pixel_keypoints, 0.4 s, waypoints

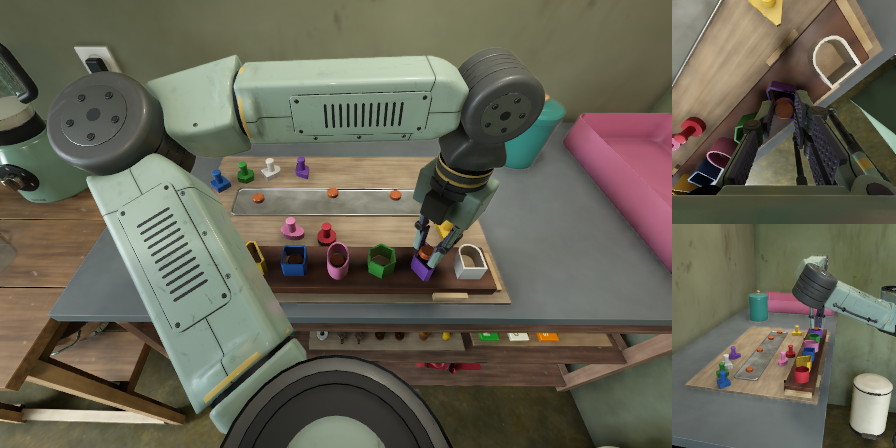R 152 35 475, 0 65 76, 70 55 -46, 25. Base. Head 0 50. Camera 1298, 0 -65 -76

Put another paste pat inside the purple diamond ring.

R613456514582524509603545513 B500500500 E505498
